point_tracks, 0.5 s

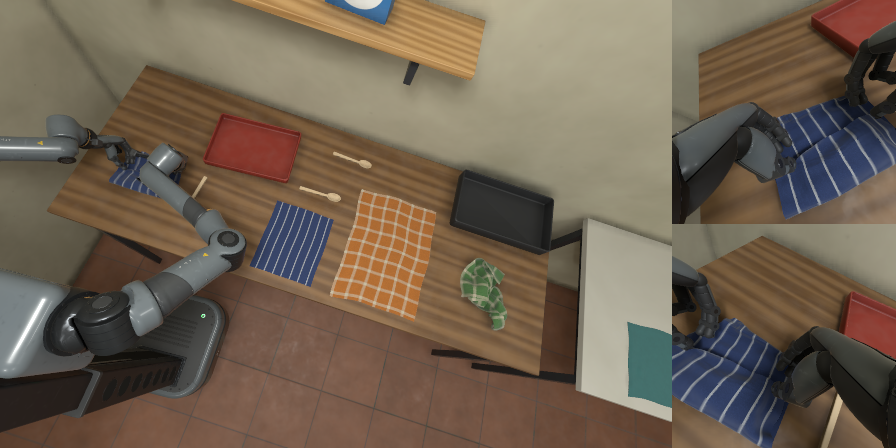R -586 -180 1176, -47 51 72, 14 -77 63, 17, tips 17 30 123, 25 64 124, 6 63 125, -13 40 67. L -735 -214 1171, 9 69 72, -21 72 -66, 16, tips 17 -31 123, 25 -63 124, 6 -63 125, -13 -40 67. Base. Camera 1146, 11 -33 -94
0: (172.5, 149.0, 1.089)
1: (166.3, 175.4, 1.164)
2: (171.0, 168.3, 1.188)
3: (0.017, 0.030, 0.123)
4: (0.025, 0.064, 0.124)
5: (0.006, 0.063, 0.125)
6: (-0.013, 0.040, 0.067)
10: (105.4, 131.8, 1.084)
11: (122.1, 165.2, 1.159)
12: (128.5, 159.0, 1.183)
13: (0.017, -0.031, 0.123)
14: (0.025, -0.063, 0.124)
15: (0.006, -0.063, 0.125)
16: (-0.013, -0.040, 0.067)
base: (0.000, 0.000, 0.000)

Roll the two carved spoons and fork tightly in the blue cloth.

0: (170.4, 146.9, 1.076)
1: (166.7, 171.3, 1.163)
2: (171.5, 163.5, 1.182)
4: (0.025, 0.064, 0.125)
5: (0.006, 0.064, 0.125)
6: (-0.013, 0.040, 0.066)
10: (103.5, 129.1, 1.072)
11: (123.1, 160.6, 1.158)
12: (129.1, 153.6, 1.178)
13: (0.017, -0.030, 0.124)
14: (0.025, -0.064, 0.124)
15: (0.006, -0.063, 0.124)
